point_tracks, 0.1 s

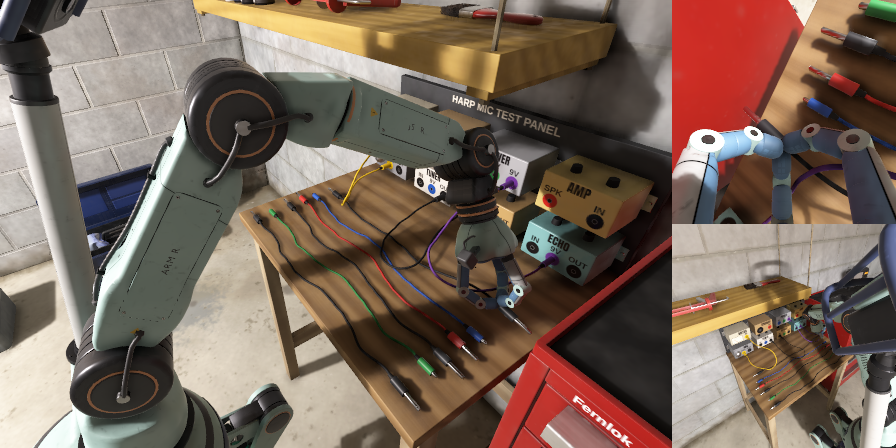R 266 134 600, 28 95 14, -38 -3 92, 3, tips 0 -10 128, 9 2 132, -9 2 132. Base. Camera 535, -6 -80 -60
0: (482.2, 235.4, 0.583)
1: (504.1, 306.7, 0.589)
2: (493.1, 303.5, 0.610)
3: (0.000, -0.010, 0.128)
4: (0.009, 0.002, 0.132)
5: (-0.009, 0.002, 0.132)
base: (0.000, 0.000, 0.000)

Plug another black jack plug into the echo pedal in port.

0: (494.4, 224.2, 0.538)
1: (526.1, 296.5, 0.549)
2: (513.1, 295.6, 0.566)
3: (0.000, -0.009, 0.129)
4: (-0.001, 0.000, 0.126)
5: (0.001, 0.000, 0.125)
